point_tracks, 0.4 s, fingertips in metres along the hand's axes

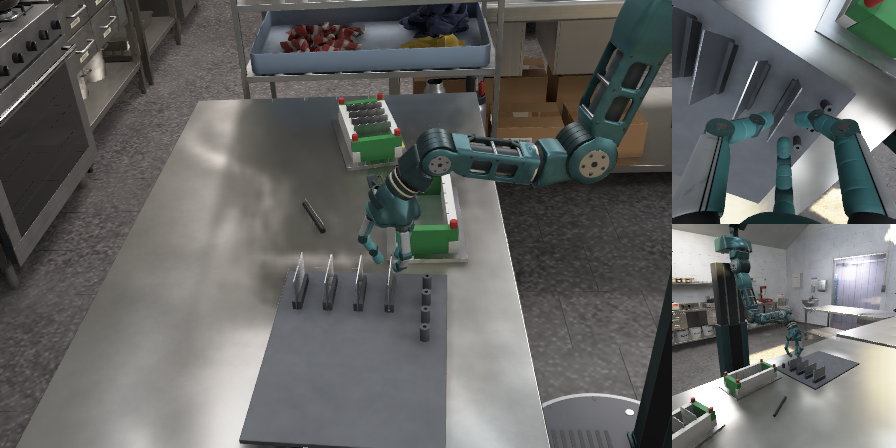R 106 64 1419, 1 83 56, 99 6 -12, 30, tips 0 -23 152, 20 12 152, -20 12 152. Base. Camera 953, -6 -83 -55
0: (392.6, 203.5, 1.352)
1: (377.5, 255.8, 1.422)
2: (403.8, 257.6, 1.417)
3 thumb: (0.000, -0.023, 0.152)
4 index: (0.020, 0.012, 0.152)
5 middle: (-0.020, 0.012, 0.152)
base: (0.000, 0.000, 0.000)

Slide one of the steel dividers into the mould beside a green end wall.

0: (392.8, 207.9, 1.357)
1: (377.8, 259.8, 1.428)
2: (404.0, 261.6, 1.422)
4 index: (0.021, 0.012, 0.152)
